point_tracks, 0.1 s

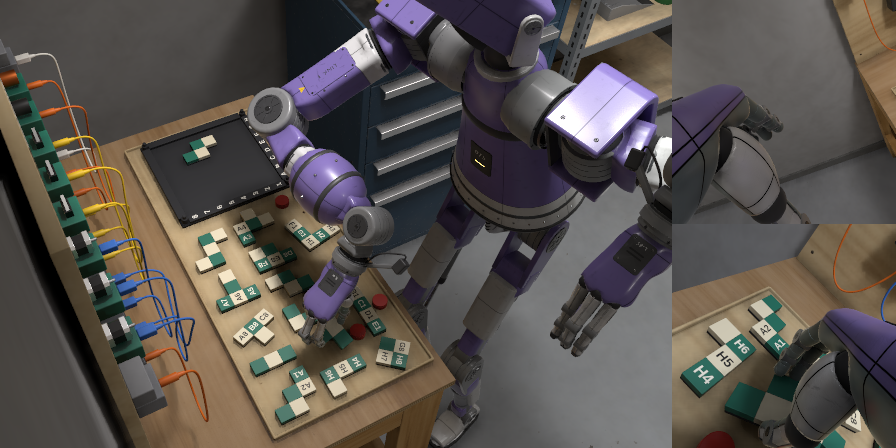R -13 193 1399, -3 64 77, -70 53 -48, 47, tips 15 16 124, 24 76 125, 5 81 125, -10 43 56. L 328 110 986, -2 63 78, 76 -49 42, 96, tips 15 12 123, 21 -106 124, 4 -106 125, -13 -107 122. Base. Camera 1260, 2 -63 -77
0: (329.8, 290.5, 1.307)
1: (340.8, 317.4, 1.415)
2: (315.1, 339.3, 1.383)
3: (0.015, 0.016, 0.124)
4: (0.024, 0.076, 0.125)
5: (0.005, 0.081, 0.125)
6: (-0.010, 0.043, 0.056)
10: (617.9, 252.5, 0.893)
11: (616.4, 284.7, 1.011)
12: (560.4, 333.0, 0.962)
13: (0.015, 0.012, 0.123)
14: (0.021, -0.106, 0.124)
15: (0.004, -0.106, 0.125)
16: (-0.013, -0.107, 0.122)
base: (0.000, 0.000, 0.000)

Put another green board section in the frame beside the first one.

0: (320.8, 279.7, 1.311)
1: (334.3, 316.0, 1.406)
2: (314.3, 332.3, 1.381)
3: (0.016, 0.029, 0.123)
4: (0.024, 0.074, 0.124)
5: (0.006, 0.071, 0.123)
10: (617.9, 252.5, 0.893)
11: (616.4, 284.7, 1.010)
12: (560.4, 333.1, 0.962)
